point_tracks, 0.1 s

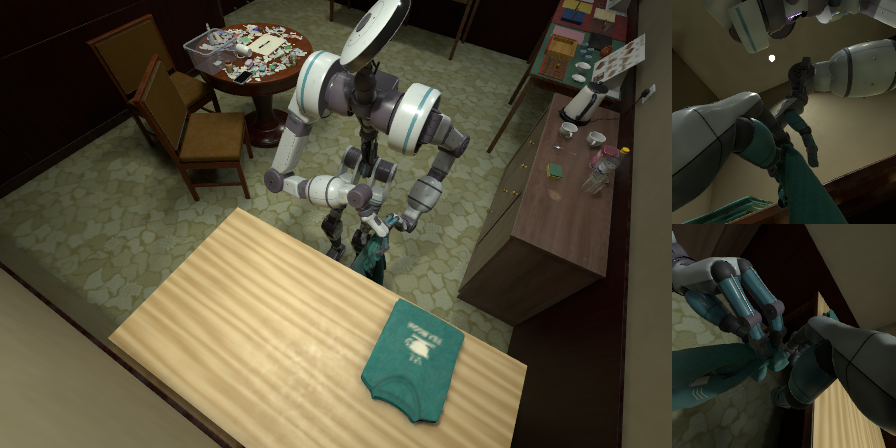R 161 96 1382, -20 75 62, 85 46 -28, 56, tips 22 20 153, 30 96 155, 6 96 154. L 200 43 1407, -70 57 -43, -4 57 82, 0, tips 12 -50 152, 31 -59 153, 8 -68 156. Base. Camera 2012, 5 -56 -83
0: (378.9, 224.2, 1.307)
1: (363.7, 240.4, 1.393)
2: (378.6, 248.5, 1.372)
3: (0.022, 0.020, 0.153)
4: (0.030, 0.096, 0.155)
5: (0.006, 0.096, 0.154)
10: (395.4, 217.6, 1.459)
11: (378.8, 233.7, 1.415)
12: (379.5, 231.3, 1.399)
13: (0.012, -0.050, 0.152)
14: (0.031, -0.059, 0.153)
15: (0.008, -0.068, 0.156)
base: (0.000, 0.000, 0.000)

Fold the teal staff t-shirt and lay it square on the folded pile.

0: (378.8, 223.7, 1.300)
1: (363.1, 239.9, 1.386)
2: (378.9, 248.4, 1.364)
3: (0.022, 0.019, 0.153)
4: (0.030, 0.098, 0.155)
5: (0.006, 0.098, 0.154)
10: (395.4, 217.6, 1.458)
11: (378.8, 233.6, 1.415)
12: (379.5, 231.3, 1.398)
13: (0.026, -0.090, 0.133)
14: (0.028, -0.039, 0.142)
15: (0.007, -0.051, 0.147)
